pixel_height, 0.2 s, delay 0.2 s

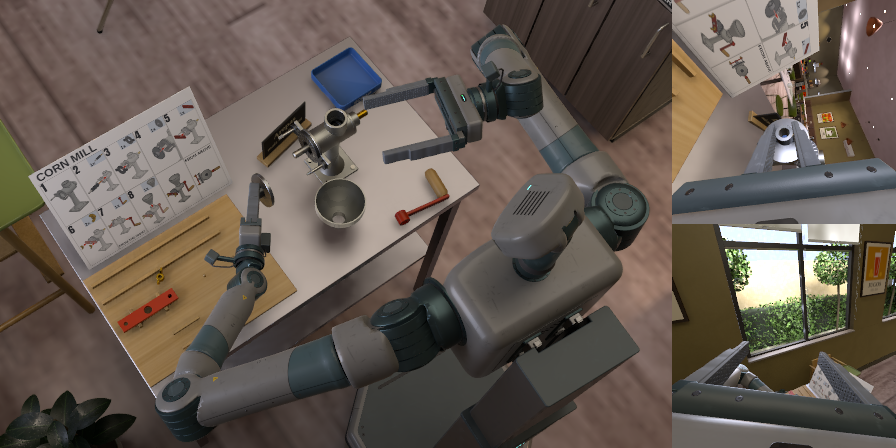R 122 1239 741, -97 9 -24, -21 27 94, 128. L -129 1755 865, 1 20 98, 5 -98 20, 29. Camera 1920, 3 91 41, 100 -4 0

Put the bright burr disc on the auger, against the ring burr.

R379127681 L275165175511500487471
